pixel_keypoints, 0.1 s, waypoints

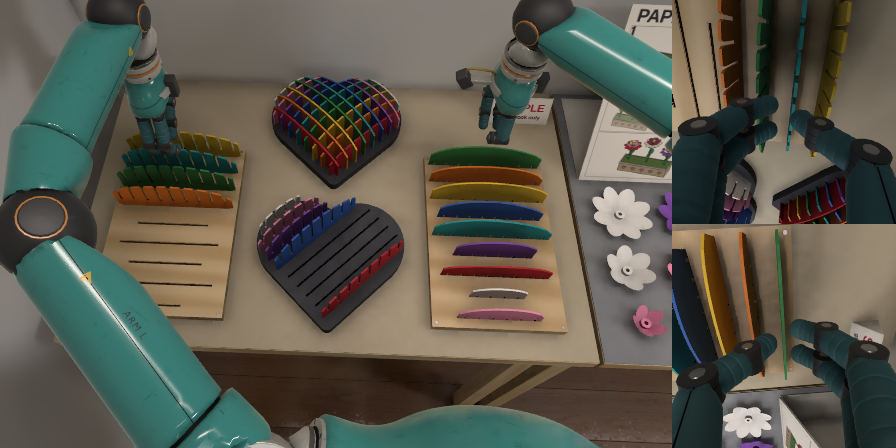R 256 -156 868, 0 41 91, 4 -91 41, 10, tips 0 -14 146, 12 13 147, -12 13 147. L -269 -137 856, 0 52 86, 1 -86 52, 9, tips 0 14 145, 12 -13 147, -12 -13 147. Base. Camera 819, 1 -46 -89

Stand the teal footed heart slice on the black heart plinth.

R676285499655370498653344501t500500500i500500499m500500499 L310294519333365516330383519t500500500i500500500m500500500 B500501500
